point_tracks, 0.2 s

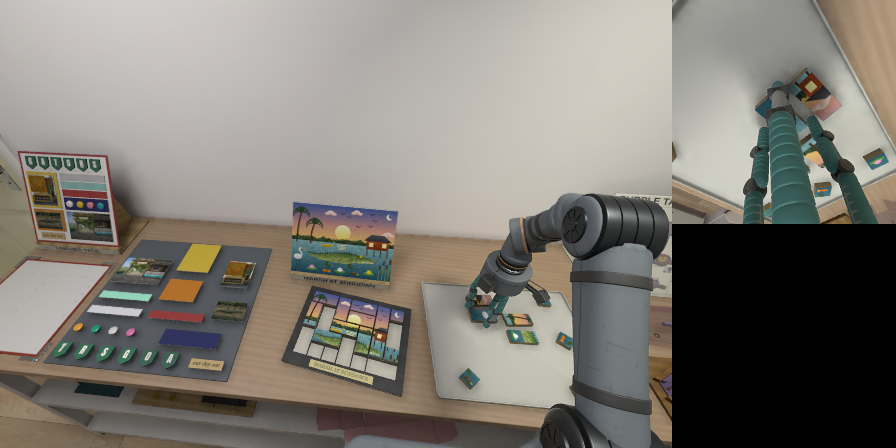R 411 243 844, 0 74 67, 4 -67 74, 63. Base. Camera 777, 0 -74 -67
0: (497.1, 283.8, 0.763)
1: (486.6, 323.3, 0.813)
2: (477.1, 297.2, 0.874)
base: (0.000, 0.000, 0.000)

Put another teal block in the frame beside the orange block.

0: (497.1, 283.7, 0.763)
1: (485.7, 320.5, 0.819)
2: (478.1, 299.5, 0.869)
